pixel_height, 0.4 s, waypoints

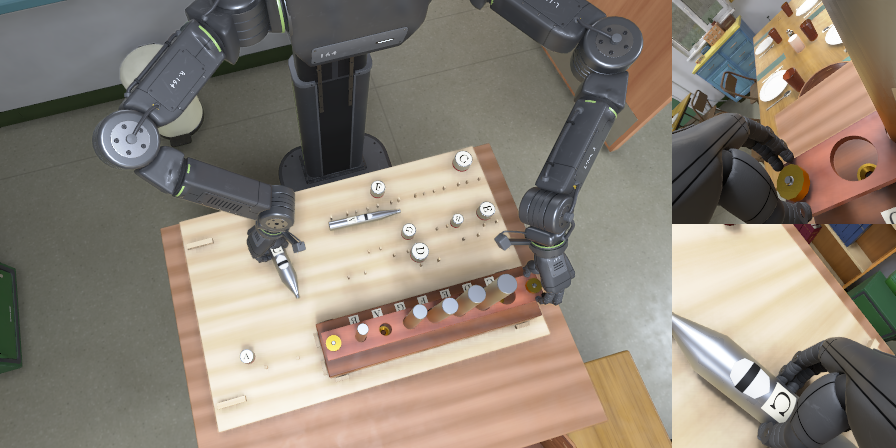R -144 1100 323, 29 95 14, -86 32 -40, 31, tips 13 17 104, 20 61 105, 5 61 105, -9 35 47, -18 35 43. L 384 976 213, 0 100 0, -46 0 89, 39, tips 12 -13 104, 20 -65 106, 5 -64 105, -9 -34 56, -18 -33 50. Base. Camera 1133, -1 94 33, 100 1 0

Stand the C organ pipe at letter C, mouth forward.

R275249033501500499485t501517495i499491498m500490497r500500500l500500500 L534284157500502500487t500494500i500509500m500507500r500500499l500500500 B500500500
